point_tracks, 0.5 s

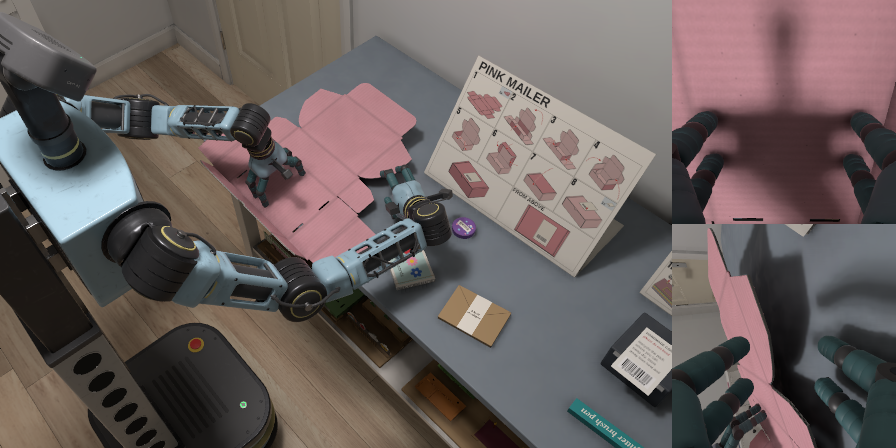R 132 -87 1477, -27 -39 88, 18 87 45, 49, tips 19 -33 131, 19 33 131, -19 33 131, -19 -33 131. L -136 -98 1530, 19 48 85, -74 65 -21, 98, tips 19 57 132, 19 -57 131, -19 -57 131, -19 57 131. Base. Camera 1981, -4 -60 -80
0: (412.4, 204.3, 1.371)
1: (390.6, 171.0, 1.461)
2: (395.0, 198.4, 1.492)
3: (0.019, -0.033, 0.131)
4: (0.019, 0.033, 0.131)
5: (-0.019, 0.033, 0.131)
6: (-0.019, -0.033, 0.131)
10: (263.2, 152.1, 1.428)
11: (258.5, 197.4, 1.518)
12: (296.2, 165.8, 1.542)
13: (0.019, 0.057, 0.132)
14: (0.019, -0.057, 0.131)
15: (-0.019, -0.057, 0.131)
16: (-0.019, 0.057, 0.131)
base: (0.000, 0.000, 0.000)

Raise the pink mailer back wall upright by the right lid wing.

0: (401.3, 186.3, 1.402)
1: (380.7, 154.8, 1.492)
2: (385.2, 182.0, 1.523)
10: (263.0, 153.7, 1.431)
11: (259.0, 198.5, 1.522)
12: (296.4, 166.6, 1.545)
13: (0.019, 0.057, 0.131)
15: (-0.019, -0.057, 0.132)
16: (-0.019, 0.058, 0.131)
